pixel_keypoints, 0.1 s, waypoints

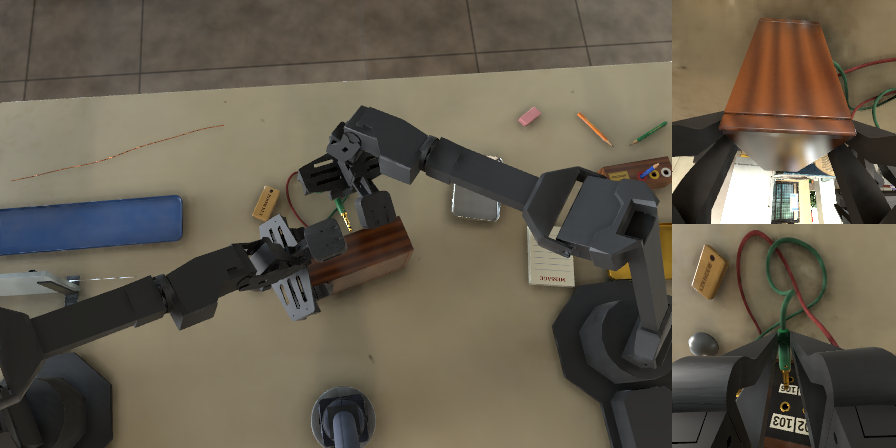R 3 -48 950, -16 40 90, 91 -31 29, 10. L -22 69 897, 51 7 86, -35 -89 28, 58. Camera 972, 0 -30 -95

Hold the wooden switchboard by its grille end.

R517402493496461492508457490 L440564499478535498493594501
